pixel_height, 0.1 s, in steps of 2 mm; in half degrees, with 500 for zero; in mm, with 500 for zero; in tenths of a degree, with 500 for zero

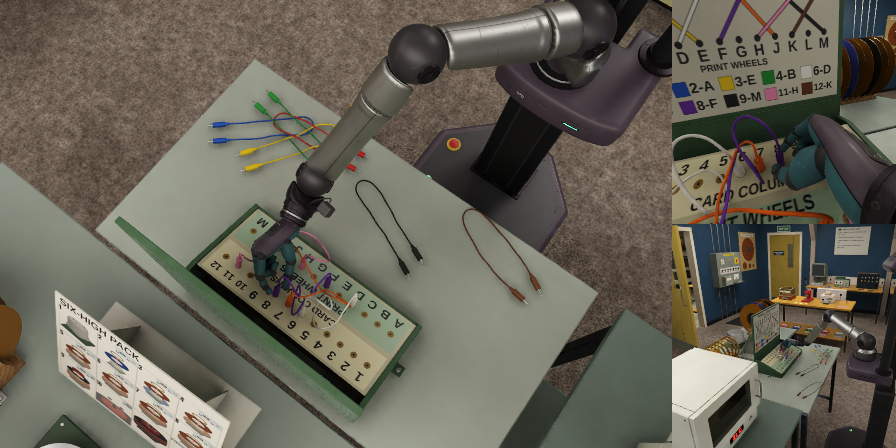R -130 1260 293, 7 60 -80, -88 -34 -33, 10, tips 15 28 124, 15 65 125, 7 43 74, -10 40 66, -21 39 60. Base. Camera 2192, -1 95 32, 100 1 0

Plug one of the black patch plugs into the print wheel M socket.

R277280472500500500501t500500500i500501500m500500500r500500500l500500500 B500500500
